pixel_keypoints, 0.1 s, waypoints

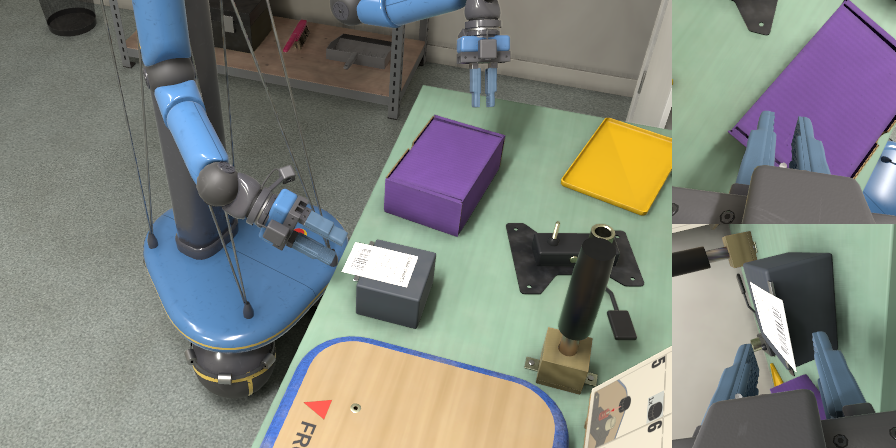R -5 39 1367, 88 48 3, -35 60 72, 47. L 287 -240 1547, 2 99 14, -100 3 -4, 17. Base. Camera 1049, 0 -73 -68

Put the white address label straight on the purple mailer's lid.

R441483496510520500494551500 L645222500636316500654315500 B499500500
